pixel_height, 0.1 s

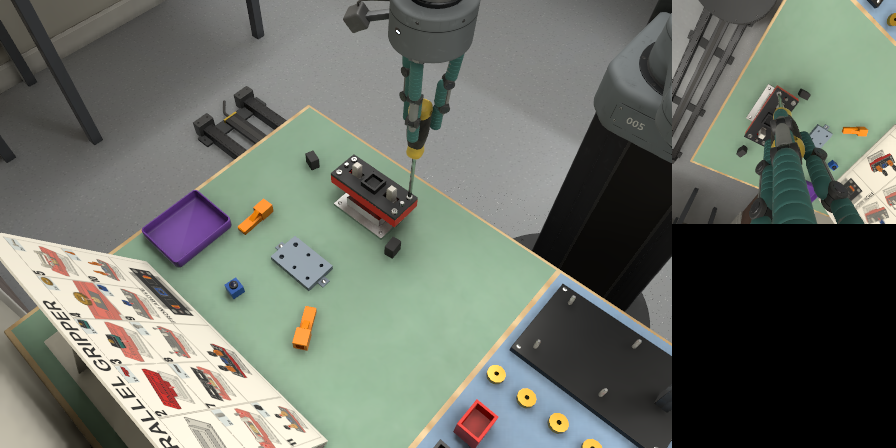R 97 574 573, -1 100 -1, 55 0 -83, 31. Base. Camera 809, -3 82 57, 100 3 0

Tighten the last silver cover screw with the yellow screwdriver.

R419120236500498499491 B500500500
